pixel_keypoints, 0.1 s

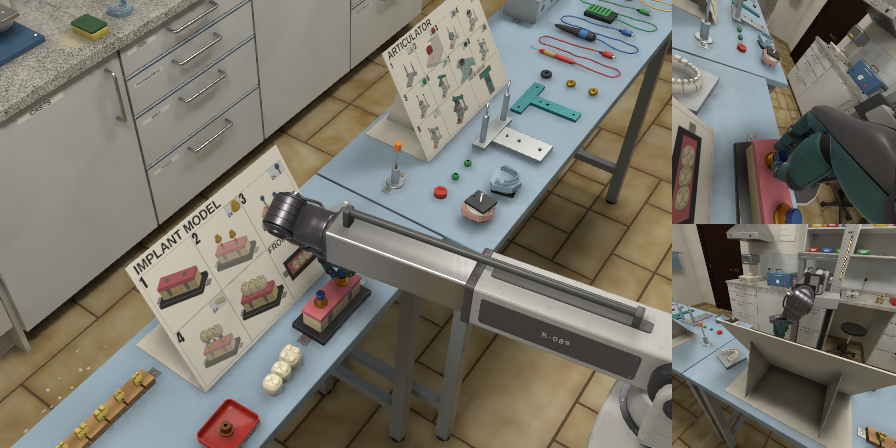R 11 94 1657, -1 69 72, 97 -17 17, 13, tips 13 32 122, 24 59 122, 6 61 123, -7 28 65, -16 30 56. Base. Camera 2227, -1 -70 -71

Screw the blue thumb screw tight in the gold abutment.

R505507500495571500514565500t501497500i500504500m500504500r500500499l500500500 B500500500
